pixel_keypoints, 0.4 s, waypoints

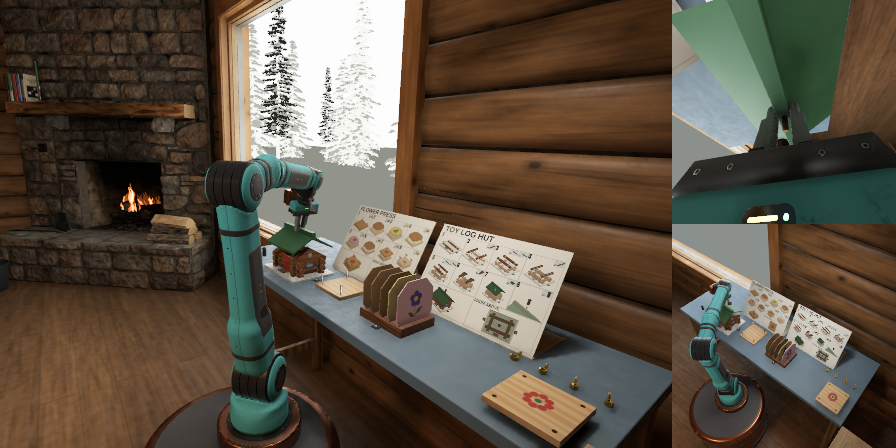R -150 16 1575, -23 85 48, -81 11 -58, 17. Base. Camera 540, 3 -98 -21

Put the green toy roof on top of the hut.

R468470500465507496461509503 B500500500
